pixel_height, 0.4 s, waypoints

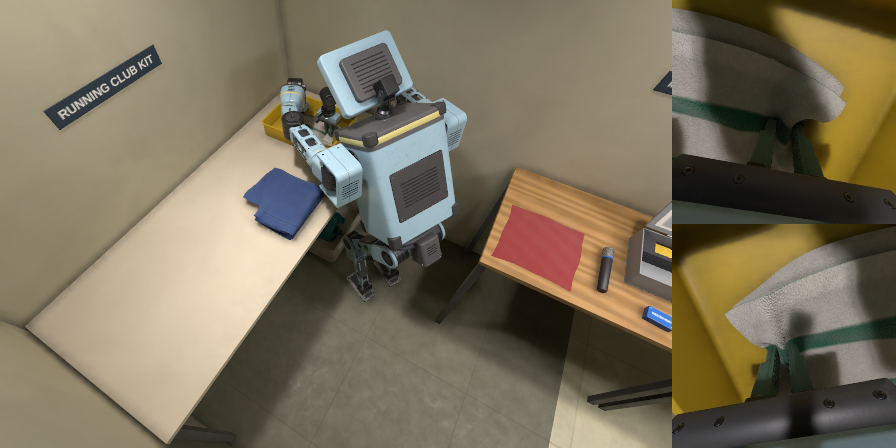R -35 1173 1344, 1 100 0, -87 0 49, 13. L -195 1174 1430, -1 100 -1, -87 -1 49, 21. Base. Camera 1204, 0 83 55, 100 0 0

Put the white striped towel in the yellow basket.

R330132030500500500535 L297120029500500500506 B500500500
